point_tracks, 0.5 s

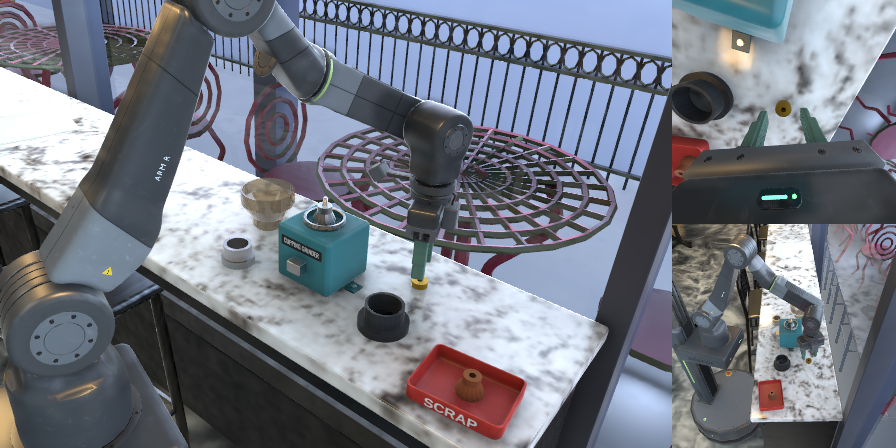R 139 63 977, -5 87 49, 33 -45 83, 46. Camera 574, 4 -87 -49
0: (429.8, 195.9, 0.919)
1: (416.4, 272.4, 0.950)
2: (424.9, 252.0, 1.005)

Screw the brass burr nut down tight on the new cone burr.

0: (428.2, 212.2, 0.931)
1: (415.1, 287.3, 0.962)
2: (423.5, 266.3, 1.017)
